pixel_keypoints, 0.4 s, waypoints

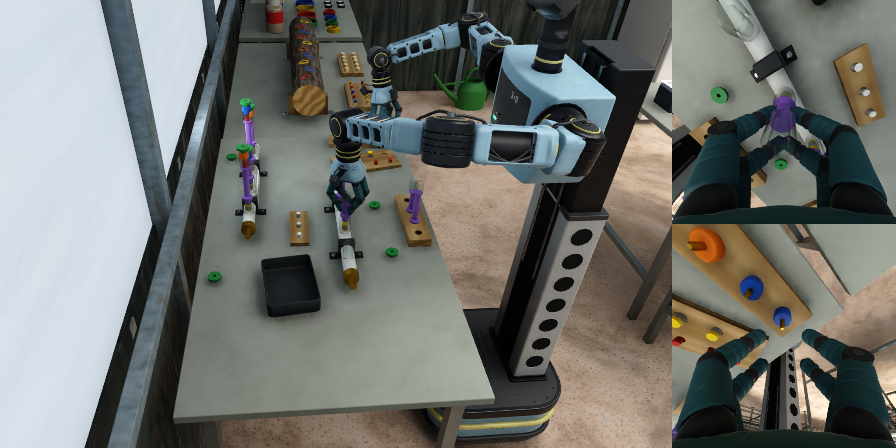R 170 -329 1799, 16 87 47, 65 -45 62, 36, tips 19 -26 131, 19 26 131, -19 26 131, -19 -26 131. L 32 -49 1368, 2 82 57, -90 -23 36, 9, tips 18 12 129, 19 -13 130, -19 -4 127, -19 5 127. Base. Camera 904, 2 -79 -61

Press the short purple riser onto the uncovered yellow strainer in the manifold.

R545299500544357498556346502t500500500i500500500m500500500r500500500 L511417509507477507514480509t500474485i499542466m500533472r500467473
